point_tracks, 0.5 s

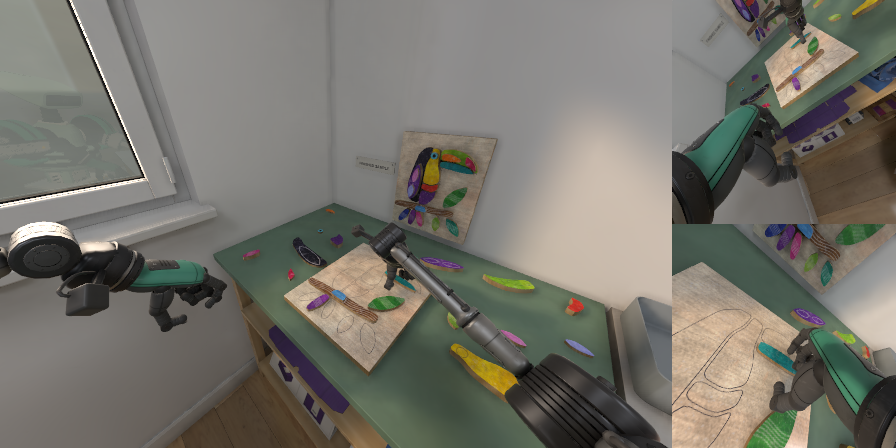R 177 167 645, 1 88 48, 73 -33 60, 32, tips 16 17 109, 15 83 112, 6 44 74, -10 40 66, -22 39 59. L -254 167 411, 0 88 47, -67 36 -65, 17, tips 17 -25 106, 17 -69 108, 6 -43 74, -10 -40 66, -21 -39 60. Base. Camera 1288, -1 -88 -48
0: (402.2, 246.4, 0.587)
1: (391.2, 285.4, 0.629)
2: (401.4, 276.7, 0.660)
3: (0.016, 0.017, 0.109)
4: (0.015, 0.083, 0.112)
5: (0.006, 0.044, 0.074)
6: (-0.010, 0.040, 0.066)
7: (-0.022, 0.039, 0.059)
10: (174.1, 262.0, 0.354)
11: (185.5, 320.6, 0.399)
12: (207.1, 308.1, 0.423)
13: (0.017, -0.025, 0.106)
14: (0.017, -0.069, 0.108)
15: (0.006, -0.043, 0.074)
16: (-0.010, -0.040, 0.066)
17: (-0.021, -0.039, 0.060)
base: (0.000, 0.000, 0.000)

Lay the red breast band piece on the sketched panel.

0: (448.4, 237.7, 0.577)
1: (435.2, 279.2, 0.614)
2: (441.1, 268.5, 0.654)
3: (0.014, 0.011, 0.112)
4: (0.015, 0.083, 0.113)
6: (-0.010, 0.040, 0.065)
7: (-0.021, 0.039, 0.059)
10: (174.2, 262.0, 0.354)
11: (185.6, 320.6, 0.399)
12: (207.2, 308.1, 0.423)
14: (0.017, -0.070, 0.108)
17: (-0.021, -0.039, 0.059)
